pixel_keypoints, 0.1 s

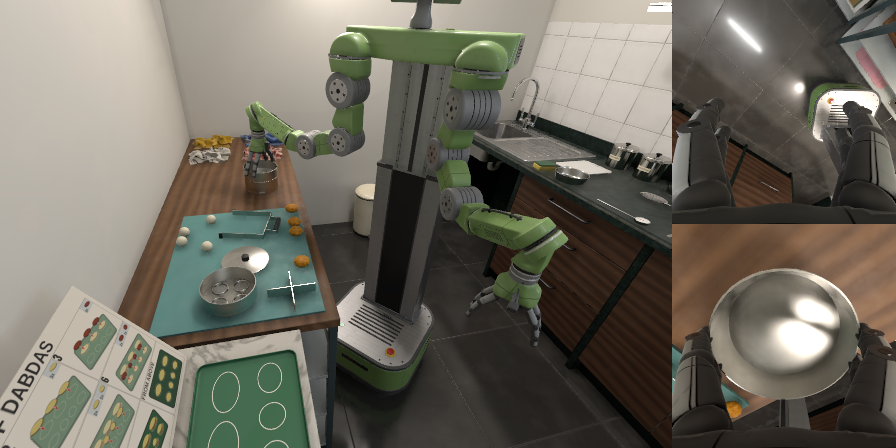R -350 -258 1505, -6 83 55, 36 -49 79, 126, tips 19 -83 143, 18 82 142, -18 83 141, -18 -83 142. L 411 243 802, -3 84 54, -82 -33 47, 126, tips 18 74 147, 18 -74 147, -18 -74 147, -18 74 147. Base. Camera 708, 3 -84 -54

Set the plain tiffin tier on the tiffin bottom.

R422379501415425500432408501t500509504i500486505m500486505r500513506 L680591500 B500500500
